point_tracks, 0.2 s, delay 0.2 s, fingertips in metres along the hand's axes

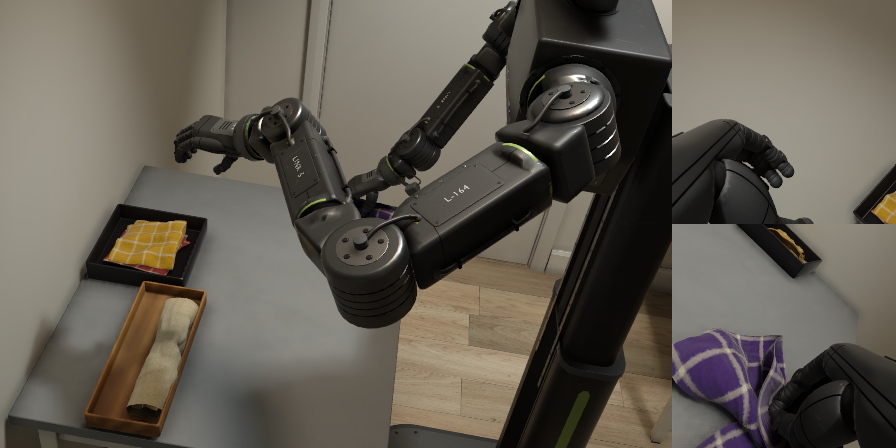R 44 -14 1769, -15 80 58, -99 -12 -8, 0, tips 13 42 101, 17 47 105, 4 44 104, -10 43 103, -23 44 92. L -198 -99 1265, -39 51 77, 82 58 2, 35, tips 13 -15 104, 18 -63 105, 3 -63 105, -11 -64 102, -23 -65 92. Base. Camera 1111, 11 -77 -63
0: (365.5, 169.0, 1.699)
1: (360.7, 217.0, 1.770)
2: (351.3, 215.9, 1.768)
3 thumb: (0.013, 0.042, 0.101)
4 index: (0.017, 0.047, 0.105)
5 middle: (0.004, 0.044, 0.104)
6 ring: (-0.010, 0.043, 0.103)
7 little: (-0.023, 0.044, 0.092)
10: (227.0, 108.8, 1.173)
11: (219.1, 168.4, 1.266)
12: (189.3, 147.3, 1.265)
13 thumb: (0.013, -0.015, 0.104)
14 index: (0.018, -0.063, 0.105)
15 middle: (0.003, -0.063, 0.105)
16 ring: (-0.011, -0.064, 0.102)
17 little: (-0.023, -0.065, 0.092)
base: (0.000, 0.000, 0.000)

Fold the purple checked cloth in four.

0: (366.6, 163.9, 1.691)
1: (361.8, 212.3, 1.762)
2: (352.4, 211.2, 1.760)
3 thumb: (0.015, 0.051, 0.096)
4 index: (0.017, 0.038, 0.101)
5 middle: (0.004, 0.042, 0.102)
10: (227.0, 108.6, 1.174)
11: (219.1, 168.3, 1.266)
12: (189.2, 147.1, 1.265)
